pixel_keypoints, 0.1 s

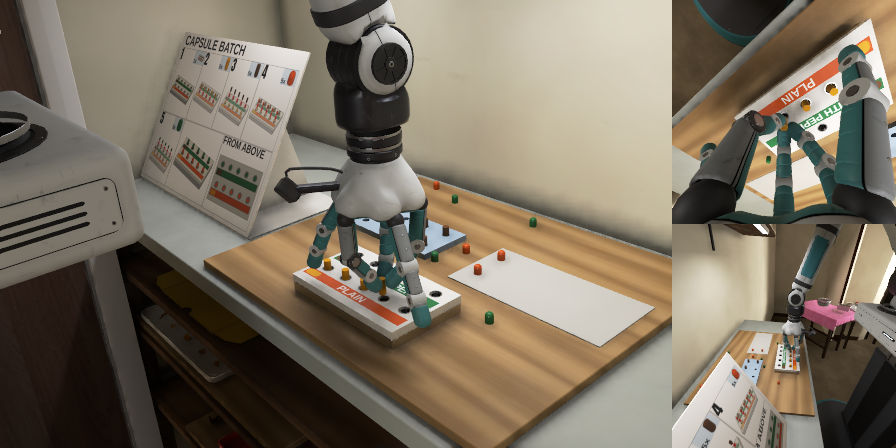R 54 61 785, 8 91 41, 79 -31 53, 4, tips 0 -11 147, 92 -30 144, 6 8 147, -6 8 147, -99 -32 141. Base. Camera 451, -8 -91 -41

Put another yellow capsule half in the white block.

R539447506539593507551584504t500510495i500500500m495494496r505492495l500500500 B500500500
